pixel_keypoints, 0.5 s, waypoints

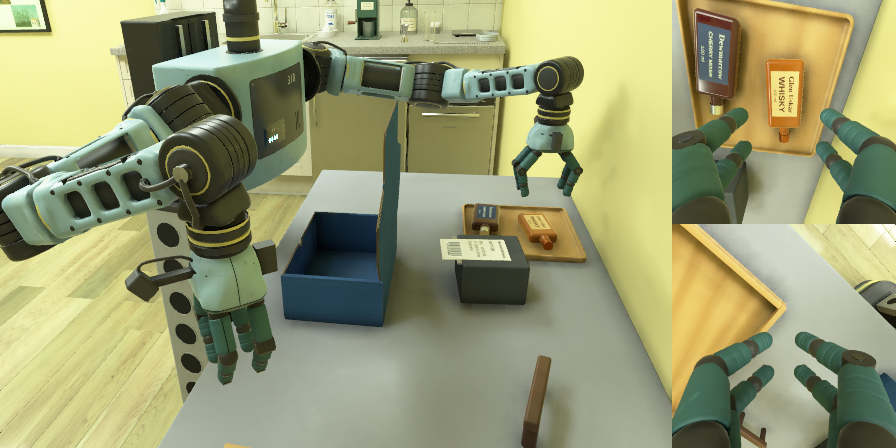R -106 140 597, 3 90 43, -46 -37 81, 20, tips 19 -18 131, 19 18 131, -19 18 131, -19 -18 131. L 420 -76 1136, 3 90 43, 100 -1 -6, 66, tips 19 41 131, 19 -41 131, -19 -41 131, -19 41 131. Base. Camera 549, -3 -90 -43

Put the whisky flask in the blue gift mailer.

R387547500t500501500i500500500m500500500r500500500 L706413541718493540680493539t500500500i500499500m500500500r500500500 B500500500
